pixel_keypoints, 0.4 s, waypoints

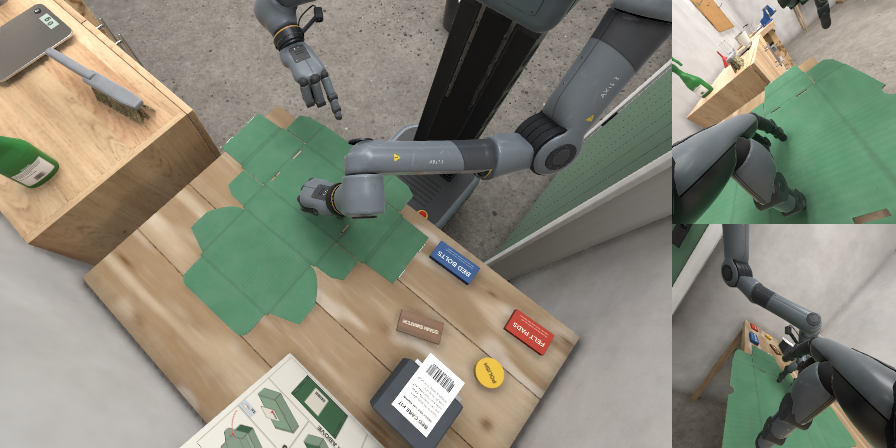R -29 -263 770, 23 69 68, 38 58 -72, 71, tips 17 -13 122, 29 105 124, 6 44 75, -13 40 67. L -30 -41 798, 3 34 94, 87 46 -19, 52, tips 17 -2 123, 28 -97 124, 6 -44 75, -13 -40 67. Base. Camera 754, -2 -34 -94

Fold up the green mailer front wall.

R493278587500345561507361586t500515501i498478493m500500500r500500500 L484443520498485519477469515t500488500i499514501m500500497r500500497 B500500500
